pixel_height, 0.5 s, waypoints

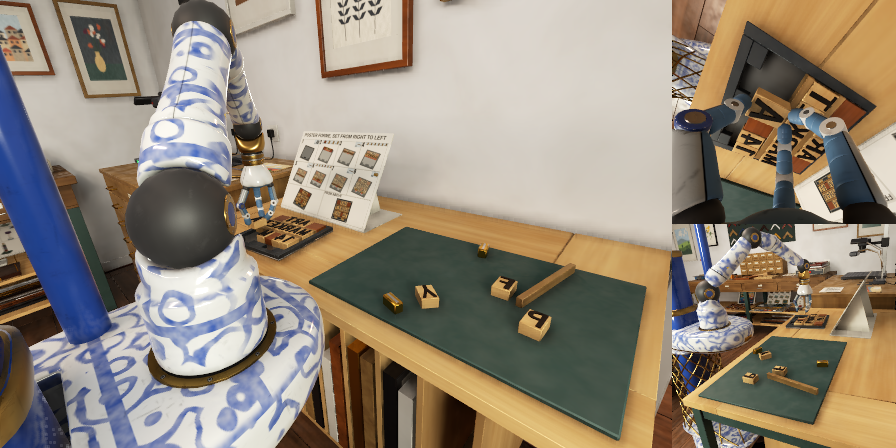R -237 299 875, -1 100 0, 63 0 78, 35, tips 0 -49 147, 11 8 148, -11 8 148. Base. Camera 372, -3 36 93, 100 7 0

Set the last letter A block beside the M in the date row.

R260215068501500500486t500507499i500497499m501495499 B500500500
